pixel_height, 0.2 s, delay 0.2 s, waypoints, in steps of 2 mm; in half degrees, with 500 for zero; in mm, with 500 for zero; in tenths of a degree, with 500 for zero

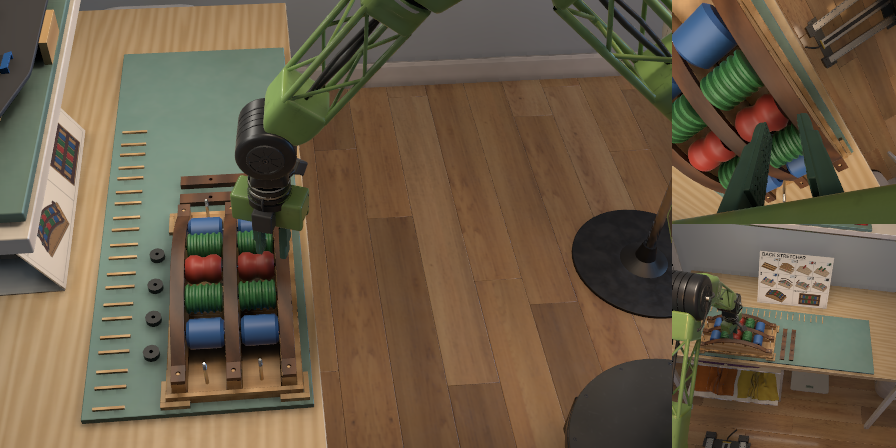R -88 1083 948, 0 100 -1, 97 0 -25, 28. Base. Camera 2001, 1 73 68, 100 -1 0

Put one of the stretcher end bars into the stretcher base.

R257207459501549500500 B500500500
